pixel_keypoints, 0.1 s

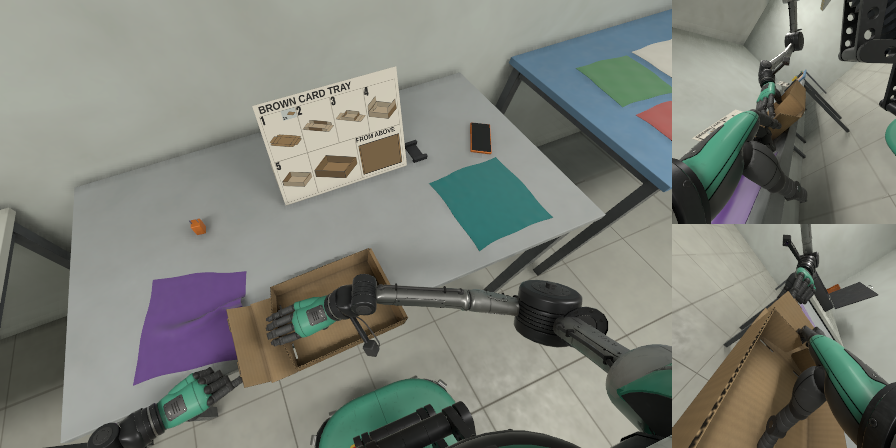R -74 252 763, -21 36 91, -91 27 -31, 96, tips 15 -36 107, 21 129 107, 4 130 108, -13 131 104, -31 125 83. L -243 371 708, 47 7 88, -71 62 33, 71, tips 15 12 123, 15 -105 124, 6 -44 74, -10 -40 66, -21 -39 59. Base. Camera 1601, -4 -51 -86

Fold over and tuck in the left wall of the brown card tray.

R476647499t499500499i499501500m500500500r500500500l500500500 L345778500380756501406727498t500500500i500499499m500500500r500500500l500500499 B500500500
